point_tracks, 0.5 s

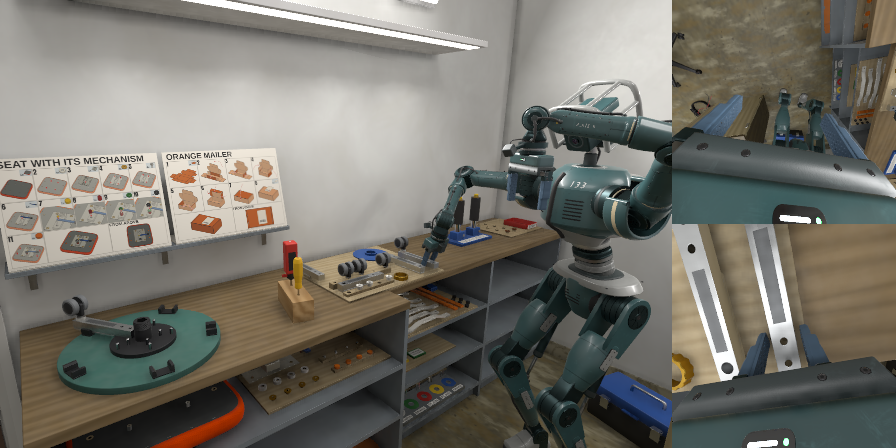R 396 162 1763, -22 84 50, 78 -16 60, 43. L 499 -62 1078, -1 97 25, -24 -24 94, 110. Base. Camera 1408, 1 -97 -25
0: (436.5, 237.7, 1.703)
1: (422.3, 262.2, 1.744)
2: (431.8, 259.1, 1.782)
10: (530.8, 153.3, 1.048)
11: (509.2, 195.0, 1.139)
12: (542.7, 204.5, 1.017)
base: (0.000, 0.000, 0.000)

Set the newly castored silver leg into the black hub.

0: (436.4, 237.4, 1.703)
1: (425.5, 260.9, 1.757)
2: (428.5, 260.0, 1.769)
10: (530.8, 153.2, 1.048)
11: (509.1, 194.9, 1.140)
12: (542.6, 204.4, 1.017)
